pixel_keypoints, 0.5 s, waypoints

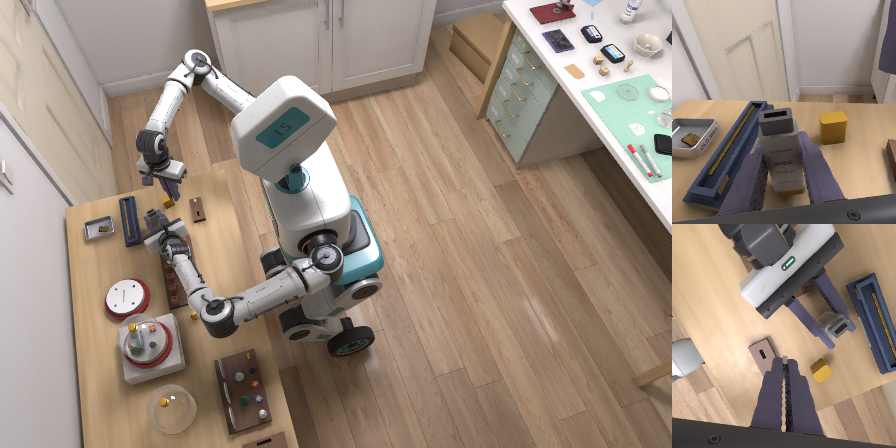R -507 -90 1653, -1 51 86, -96 -24 13, 5. L -602 -23 1738, -53 -43 73, 81 -50 30, 33. Base. Camera 1537, 1 -51 -86

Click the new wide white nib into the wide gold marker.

R302430485315466485313462486 L328512500324483499311493501 B500500500
